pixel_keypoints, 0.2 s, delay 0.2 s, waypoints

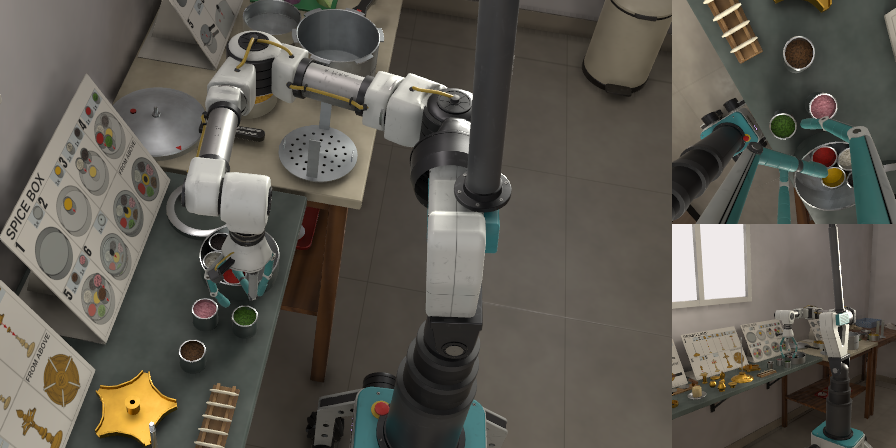R -164 147 1723, -8 65 76, -41 -72 57, 72, tips 0 53 155, 31 18 200, -33 19 199. Camera 1479, 8 -65 -76

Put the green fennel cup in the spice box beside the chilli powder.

R414573495425663495402603496t500500500i500500500m500500500
